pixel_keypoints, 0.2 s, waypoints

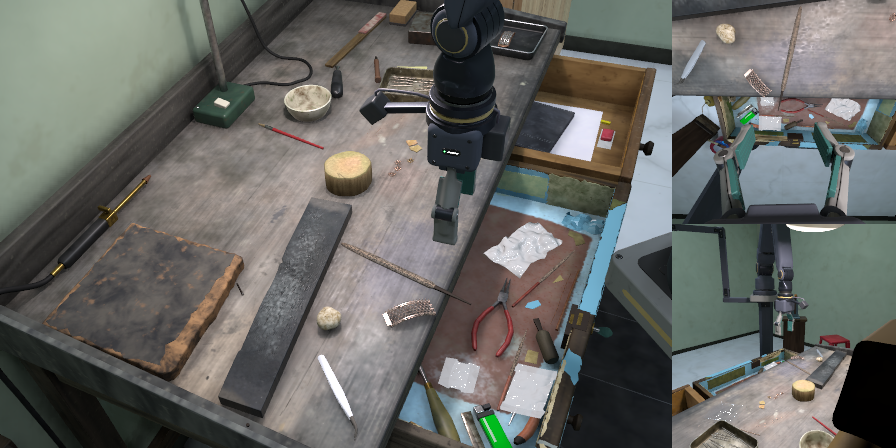R 135 -16 739, 8 72 69, 37 -67 65, 74. Camera 1373, -8 -72 -69

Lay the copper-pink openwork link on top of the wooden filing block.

R602390508594546518602485496
